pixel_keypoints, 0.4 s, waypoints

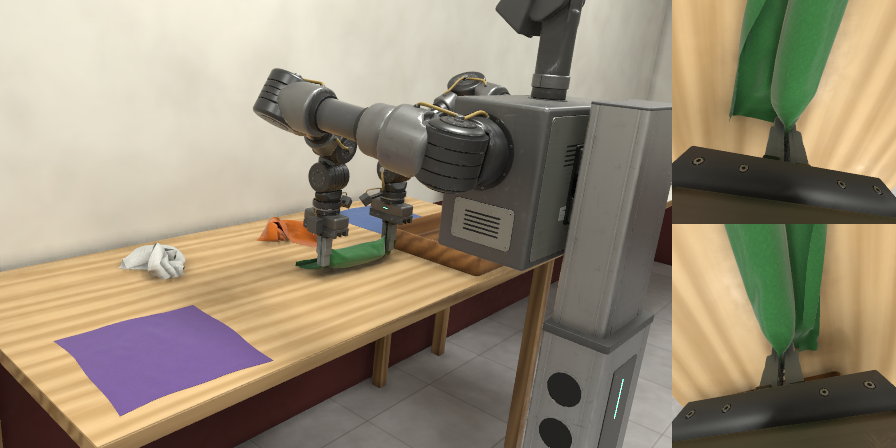R 138 57 1642, -7 96 28, -68 -25 69, 4. L -31 88 1492, -7 96 28, 68 25 -69, 3. Base. Camera 1346, 7 -96 -28

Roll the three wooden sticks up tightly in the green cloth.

R557458495555525497550522494 L492475495491548496486544493 B500500500
